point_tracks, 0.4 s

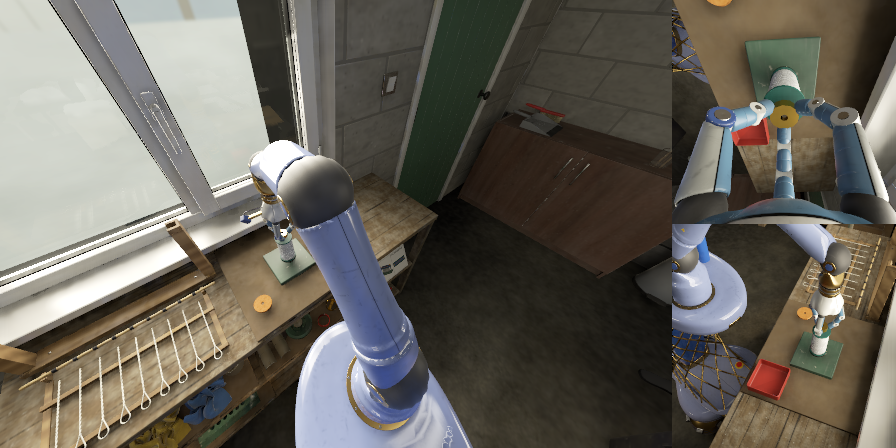R -178 29 739, 0 68 73, -9 -73 68, 28, tips 0 -22 146, 19 11 146, -19 11 146. Base. Camera 743, 0 -68 -73
0: (274.0, 204.6, 0.651)
1: (280.6, 237.2, 0.723)
2: (281.7, 226.3, 0.755)
3: (0.000, -0.022, 0.146)
4: (0.019, 0.011, 0.146)
5: (-0.019, 0.011, 0.146)
base: (0.000, 0.000, 0.000)

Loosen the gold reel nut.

0: (274.1, 204.4, 0.651)
1: (285.0, 233.4, 0.733)
2: (277.0, 229.7, 0.744)
3: (0.000, -0.009, 0.141)
4: (0.004, 0.002, 0.138)
5: (-0.003, 0.003, 0.139)
